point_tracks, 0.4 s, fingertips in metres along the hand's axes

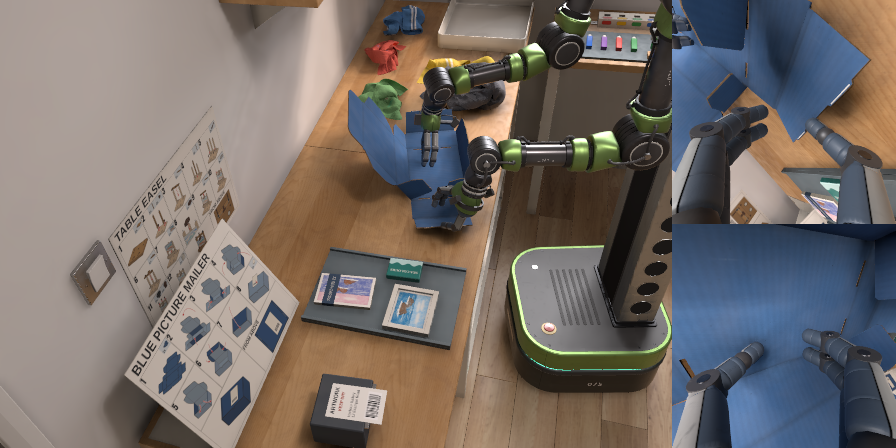R 269 -192 1867, -5 95 30, 4 30 -95, 42, tips 0 -31 146, 12 28 146, -12 28 147. L 279 -31 1652, -37 28 89, 23 95 -20, 41, tips 0 33 147, 12 -25 146, -12 -25 147. Base. Camera 1221, -10 -71 -70
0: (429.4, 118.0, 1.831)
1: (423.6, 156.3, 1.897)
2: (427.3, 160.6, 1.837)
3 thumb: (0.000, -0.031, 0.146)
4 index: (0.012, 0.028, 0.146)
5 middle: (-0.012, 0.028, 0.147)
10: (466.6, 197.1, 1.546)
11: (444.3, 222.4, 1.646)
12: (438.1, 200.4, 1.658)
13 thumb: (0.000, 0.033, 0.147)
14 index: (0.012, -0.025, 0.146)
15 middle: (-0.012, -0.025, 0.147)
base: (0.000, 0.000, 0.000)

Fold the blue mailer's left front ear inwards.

0: (429.9, 119.8, 1.835)
1: (424.1, 158.1, 1.901)
2: (428.0, 162.5, 1.839)
3 thumb: (0.000, -0.034, 0.147)
5 middle: (-0.012, 0.028, 0.146)
10: (465.2, 183.2, 1.550)
11: (442.3, 206.2, 1.652)
12: (437.7, 189.4, 1.661)
13 thumb: (0.000, 0.018, 0.144)
14 index: (0.012, -0.026, 0.147)
15 middle: (-0.012, -0.026, 0.147)
